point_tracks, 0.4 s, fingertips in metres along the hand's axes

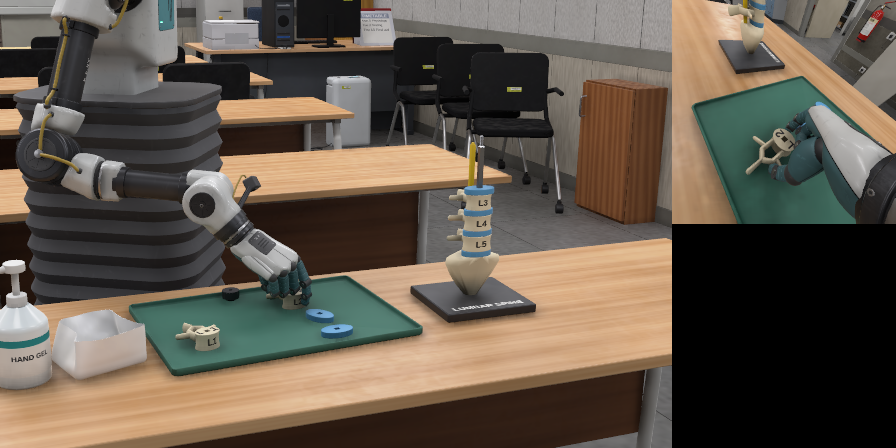R -84 125 1647, 19 82 53, 86 13 -50, 33, tips 15 14 124, 15 81 125, 6 44 67, -10 40 59, -21 40 54. Base. Camera 575, 1 -97 -26
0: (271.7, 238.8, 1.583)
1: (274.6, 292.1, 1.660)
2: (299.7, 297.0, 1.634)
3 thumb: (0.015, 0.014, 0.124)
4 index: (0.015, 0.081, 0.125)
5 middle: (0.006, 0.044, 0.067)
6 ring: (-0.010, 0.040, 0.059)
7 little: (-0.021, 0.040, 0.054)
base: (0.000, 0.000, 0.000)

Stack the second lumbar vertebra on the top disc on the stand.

0: (274.0, 202.8, 1.565)
1: (280.3, 259.0, 1.639)
2: (298.5, 262.2, 1.620)
3 thumb: (0.015, 0.026, 0.123)
4 index: (0.016, 0.069, 0.124)
5 middle: (0.006, 0.044, 0.064)
6 ring: (-0.010, 0.040, 0.058)
7 little: (-0.021, 0.041, 0.052)
